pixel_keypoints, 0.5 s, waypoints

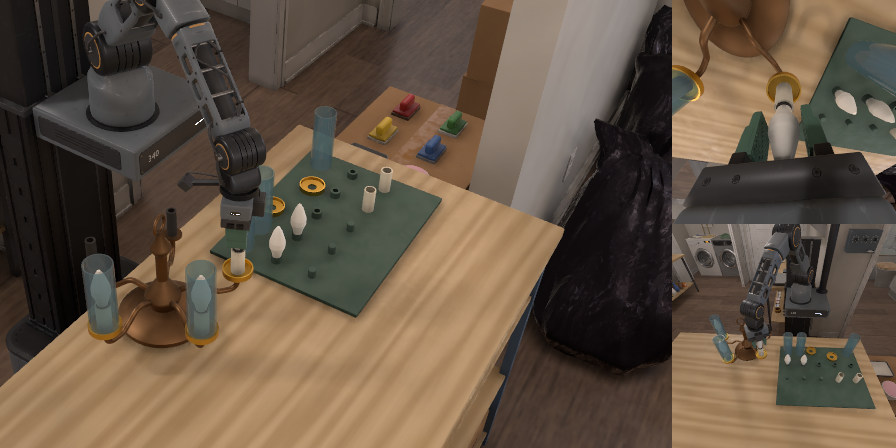R -182 17 1628, -9 76 64, 5 -64 77, 40. Base. Camera 1259, 9 -76 -64

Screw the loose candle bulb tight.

R403436500415522507389503493 B500500500
